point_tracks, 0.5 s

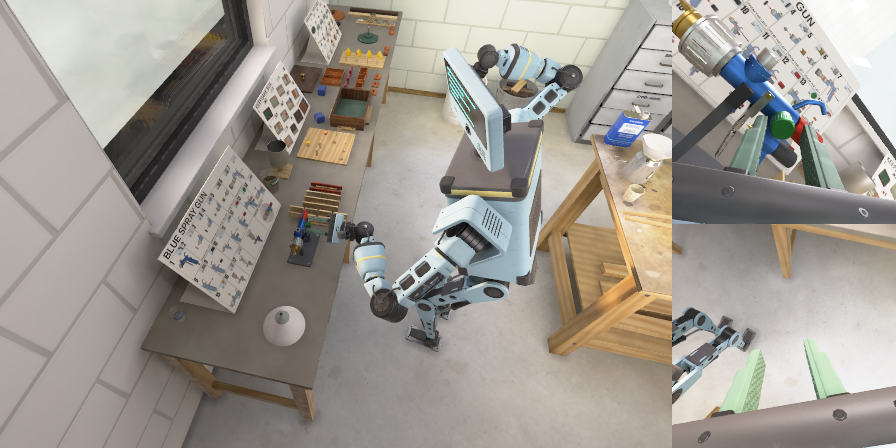R 511 -510 1547, -33 62 71, -23 -78 58, 40. L -96 2 1412, -98 -16 12, 16 -99 1, 34. Base. Camera 2079, 1 -61 -79
0: (473.0, 76.5, 1.462)
1: (459.1, 106.5, 1.530)
2: (453.0, 98.1, 1.565)
10: (340.6, 228.7, 1.398)
11: (311.2, 216.7, 1.413)
12: (308.9, 230.4, 1.412)
base: (0.000, 0.000, 0.000)

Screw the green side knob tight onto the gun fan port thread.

0: (473.1, 76.4, 1.462)
1: (459.1, 106.5, 1.529)
2: (453.1, 98.0, 1.565)
10: (340.7, 228.7, 1.399)
11: (310.2, 218.3, 1.395)
12: (310.3, 228.6, 1.431)
